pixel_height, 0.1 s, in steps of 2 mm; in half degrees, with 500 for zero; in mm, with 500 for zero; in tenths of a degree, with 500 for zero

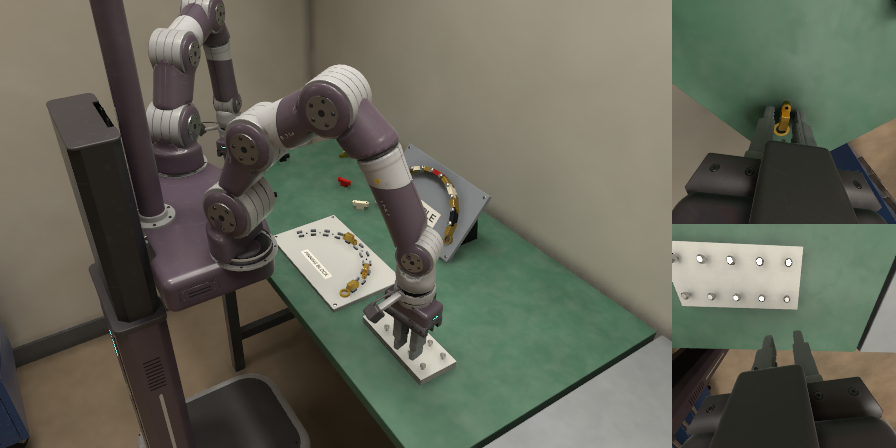R 137 800 727, 0 100 0, 70 0 -72, 26. L -297 882 1483, 0 100 -1, -34 -1 -94, 27. Base. Camera 1753, 0 59 81, 100 -1 0

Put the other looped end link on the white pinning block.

R407345476 L234171435500500500473 B500500500
